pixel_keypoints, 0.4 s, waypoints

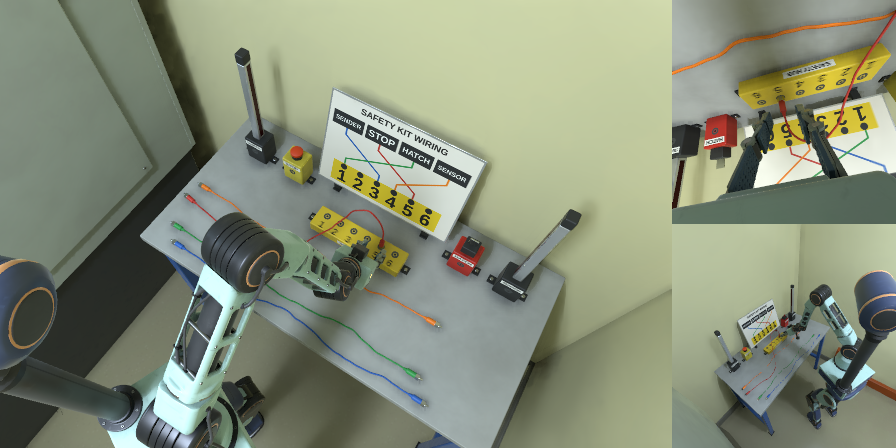R 94 70 1268, 36 -20 91, -85 -47 24, 42. Base. Camera 2088, 1 -46 -89

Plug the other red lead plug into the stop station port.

R472515450495504463470499458 B500500500
